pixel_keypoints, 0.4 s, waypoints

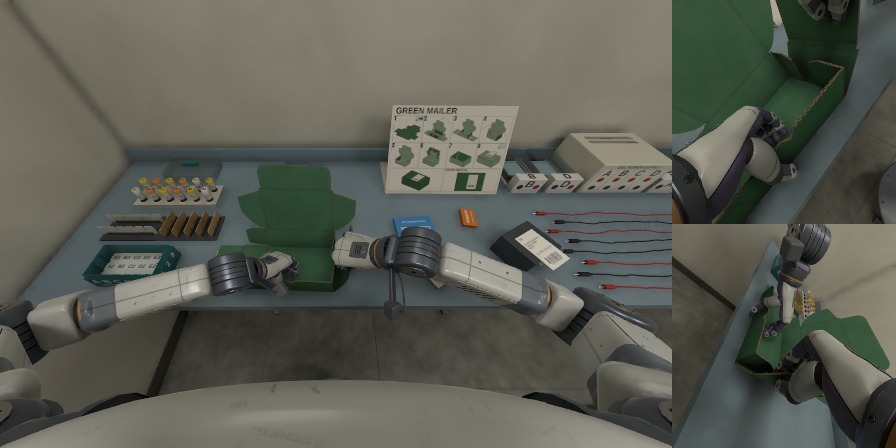R 24 100 584, -5 33 94, -97 -25 3, 1, tips 14 29 124, 21 44 123, 4 47 123, -13 50 123, -28 51 110. L -137 163 660, 7 68 73, -42 68 -60, 45, tips 15 -17 124, 20 -79 125, 4 -75 123, -12 -75 121, -27 -77 109. Base. Head 0 52. Camera 637, 0 -62 -79

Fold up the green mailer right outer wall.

R526546526528566519507558519t501486500i501524502m500519501r500523499l500520500 L441551519443606507458574517t500499500i500497501m500497502r500500500l500500500 B500500500 E499500
